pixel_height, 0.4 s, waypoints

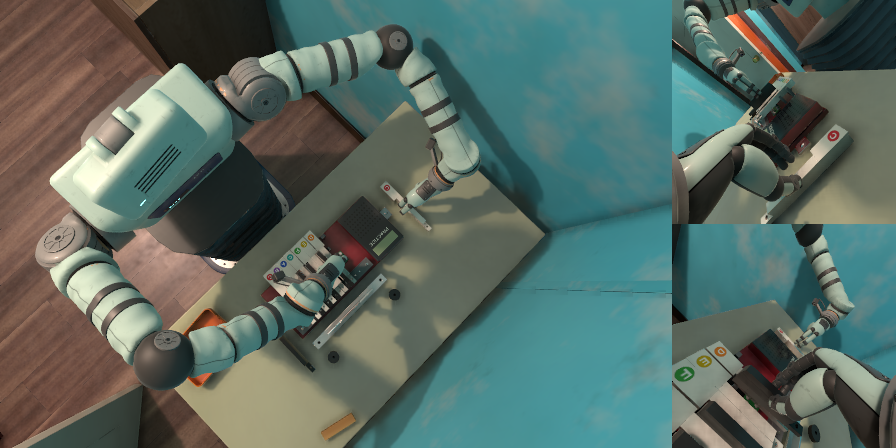R 9 1114 40, 4 100 3, 71 -5 70, 6, tips 13 30 104, 20 48 106, 6 49 105. L 204 1167 205, -11 99 -9, 71 14 69, 16, tips 13 -25 104, 20 -54 105, 6 -54 105. Base. Camera 1208, 1 99 13, 100 -1 0

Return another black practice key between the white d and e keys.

R331266094500500500494t502516494i498491497m499492496 L408202041500500500499t500500500i500501500m500500500 B500500500
